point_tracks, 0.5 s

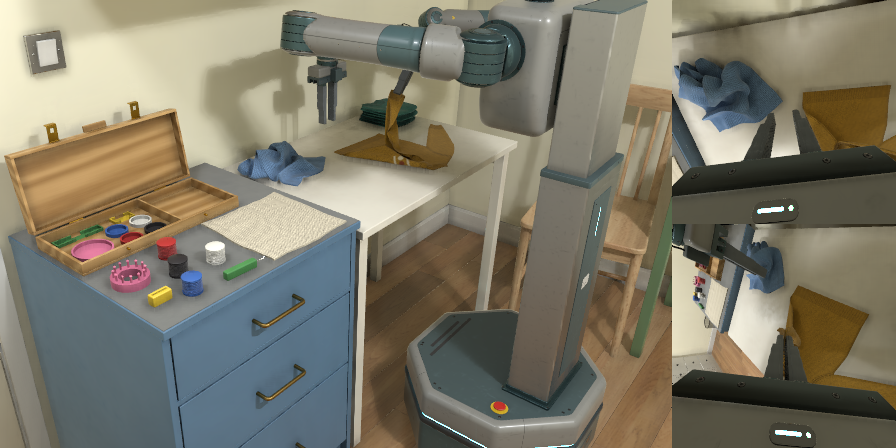R 198 -419 2105, -42 90 -11, 27 24 93, 4. L -27 -324 2040, -1 89 45, 63 -34 70, 33. Base. Camera 1548, 1 -89 -46
0: (413.1, 57.2, 2.118)
1: (396.9, 88.8, 2.094)
2: (398.2, 91.9, 2.116)
10: (326.3, 78.2, 1.986)
11: (331.6, 115.1, 2.059)
12: (320.6, 119.1, 2.022)
base: (0.000, 0.000, 0.000)

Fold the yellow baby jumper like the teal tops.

0: (413.9, 58.7, 2.125)
1: (397.1, 89.0, 2.096)
2: (398.1, 92.1, 2.115)
10: (339.1, 95.5, 2.062)
11: (343.3, 130.4, 2.134)
12: (333.8, 134.3, 2.101)
